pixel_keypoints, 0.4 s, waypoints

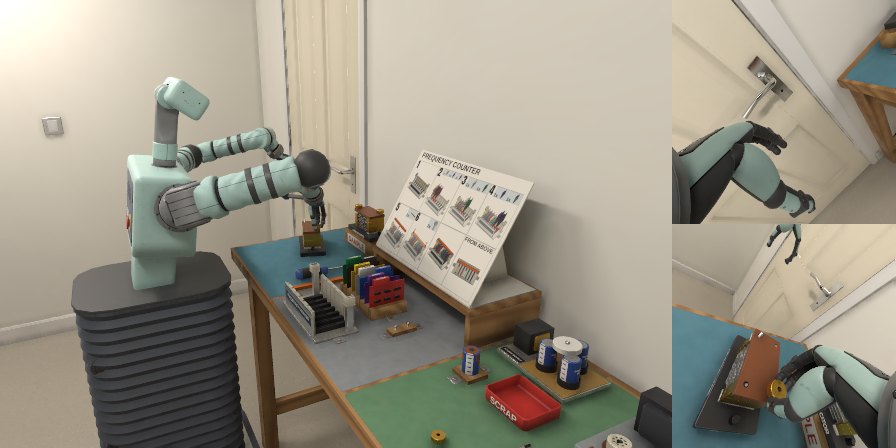R -61 5 1682, 2 94 33, 33 -32 89, 19, tips 12 24 104, 18 57 105, 3 54 105. L -175 -173 2042, 3 94 33, -91 16 -38, 66, tips 13 0 104, 18 -78 105, 3 -79 106. Base. Camera 658, -2 -94 -33

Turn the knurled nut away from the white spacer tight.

R479448500477501508483500492t502513496i499491498m501496498 L453388500t500500500i500501500m500500500 B500500500
